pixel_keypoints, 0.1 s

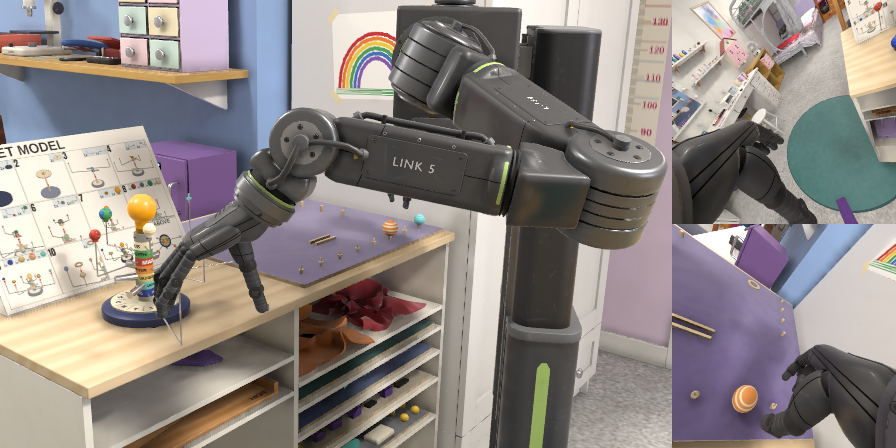R 141 -53 1775, -2 96 27, -44 -26 86, 31, tips 13 9 105, 12 69 105, 5 36 62, -9 33 56, -18 32 50. L -128 84 831, -2 96 27, 100 1 4, 81, tips 13 10 103, 18 -89 104, 3 -90 105, -11 -90 102, -24 -88 86. Base. Camera 525, 2 -96 -27

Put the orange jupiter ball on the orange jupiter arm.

R564387501566468503557462499t500500500i500500500m500500500r500500500l501500499 L376452500 B500500500
